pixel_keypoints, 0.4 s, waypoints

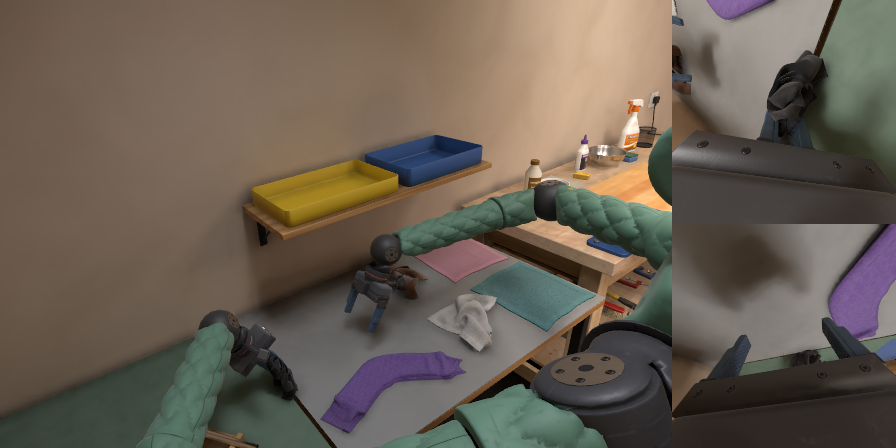R 67 265 1238, -34 93 16, 55 33 -77, 100. L -153 352 1107, 51 57 65, -62 76 -19, 13. Camera 856, -6 -90 -43

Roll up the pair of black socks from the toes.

R538581500511623500536654500 L405691501440708506445694501
